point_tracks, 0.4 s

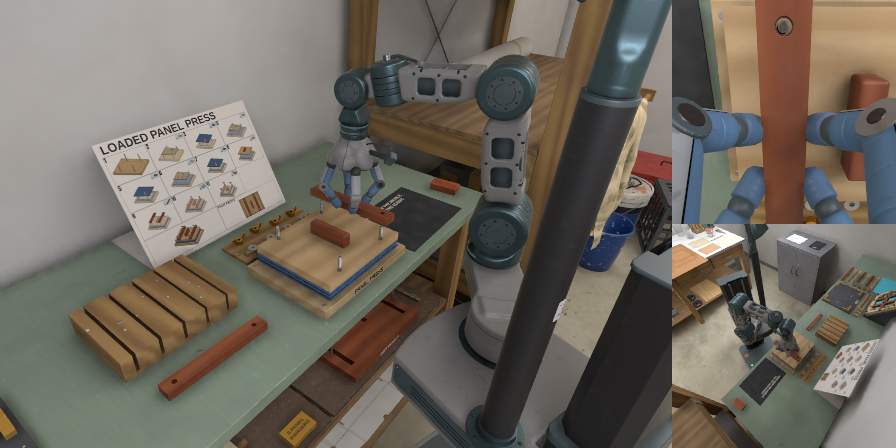R 34 -53 1066, -2 85 53, -99 4 -10, 41, tips 0 -30 155, 30 0 156, 0 30 156, -30 0 156. Base. Camera 666, 2 -84 -54
0: (351.9, 151.6, 1.002)
1: (362.9, 199.5, 1.069)
2: (336.6, 200.5, 1.063)
3: (0.000, -0.030, 0.155)
4: (0.030, 0.000, 0.156)
5: (0.000, 0.030, 0.156)
6: (-0.030, 0.000, 0.156)
base: (0.000, 0.000, 0.000)

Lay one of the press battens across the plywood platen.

0: (352.2, 156.4, 1.008)
1: (359.4, 204.0, 1.075)
2: (339.6, 204.5, 1.070)
3: (0.000, -0.011, 0.146)
4: (0.000, 0.000, 0.139)
5: (0.000, -0.001, 0.138)
6: (0.002, 0.000, 0.139)
